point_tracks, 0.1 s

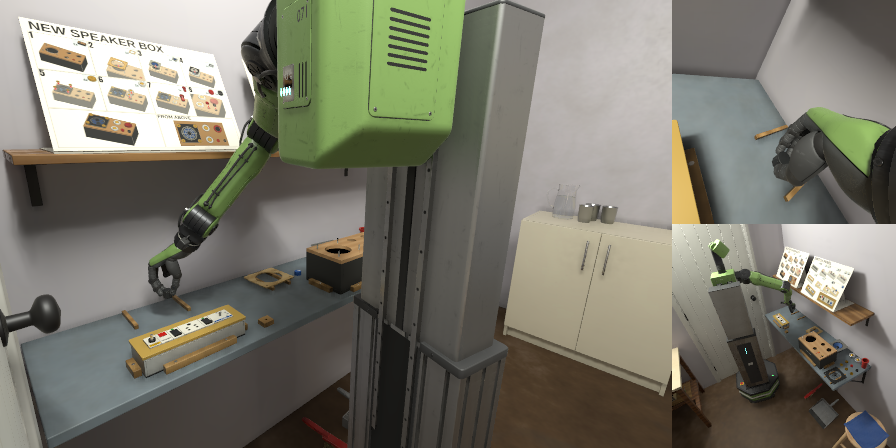R -451 178 921, -2 97 24, -99 -6 15, 13, tips 14 33 124, 23 61 125, 5 61 124, -10 43 56. Base. Camera 1271, 3 -97 -25
0: (161.8, 246.8, 0.892)
1: (172.0, 290.1, 0.918)
2: (160.7, 289.0, 0.923)
3: (0.014, 0.033, 0.124)
4: (0.023, 0.061, 0.125)
5: (0.005, 0.061, 0.124)
6: (-0.010, 0.043, 0.056)
base: (0.000, 0.000, 0.000)

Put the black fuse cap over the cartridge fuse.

0: (156.2, 248.8, 0.855)
1: (165.2, 293.4, 0.884)
2: (157.7, 293.0, 0.885)
3: (0.016, 0.050, 0.118)
4: (0.022, 0.051, 0.122)
5: (0.006, 0.053, 0.121)
6: (-0.010, 0.042, 0.057)
